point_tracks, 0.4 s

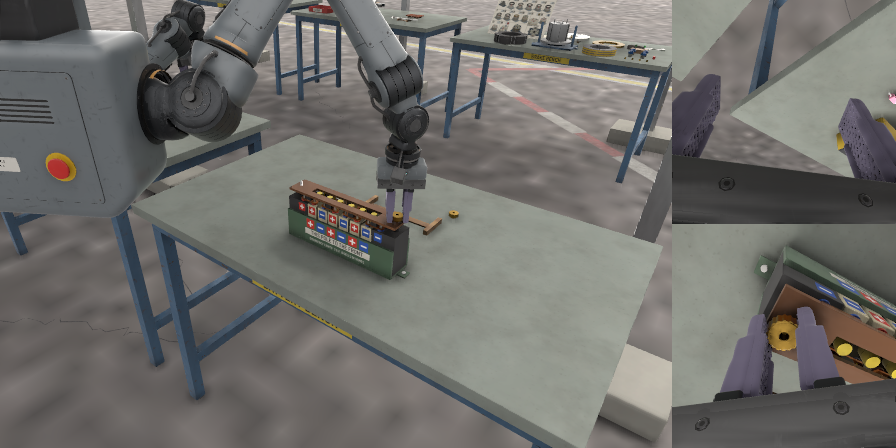R 130 -19 1024, -1 86 52, -100 -1 1, 23. L -385 -418 1438, 1 61 79, -100 -3 4, 94. Base. Camera 660, 1 -85 -52
0: (400.9, 161.6, 0.962)
1: (406.6, 214.2, 1.023)
2: (386.4, 213.9, 1.024)
10: (195.4, 45.3, 1.344)
11: (186.0, 81.4, 1.441)
12: (224.0, 82.3, 1.436)
base: (0.000, 0.000, 0.000)

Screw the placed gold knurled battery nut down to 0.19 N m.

0: (400.7, 161.0, 0.962)
1: (407.1, 217.4, 1.010)
2: (386.0, 209.5, 1.038)
10: (195.4, 45.1, 1.344)
11: (186.1, 81.3, 1.441)
12: (224.1, 82.1, 1.436)
